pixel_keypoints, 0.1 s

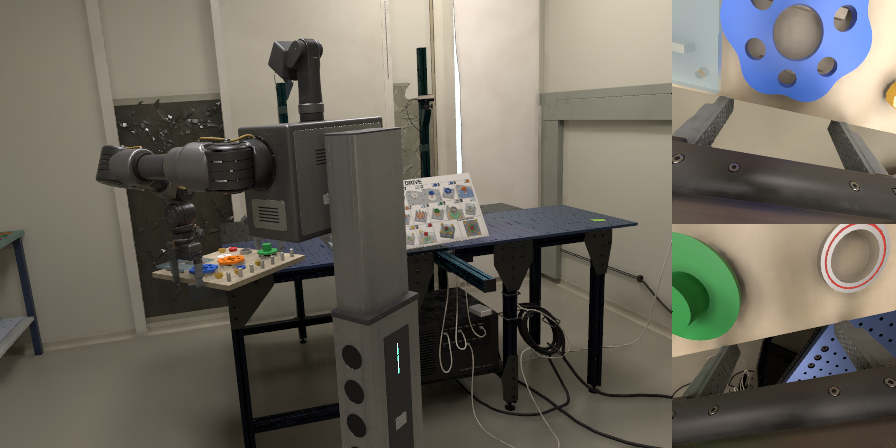R -240 97 1956, 9 97 22, -80 -6 59, 101. L -458 175 1668, 6 98 19, 80 7 -59, 102. Base. Camera 574, -7 -98 -20

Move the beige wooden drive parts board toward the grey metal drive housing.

R427489493443541489416535493 L352521505370580509345573508 B501500497
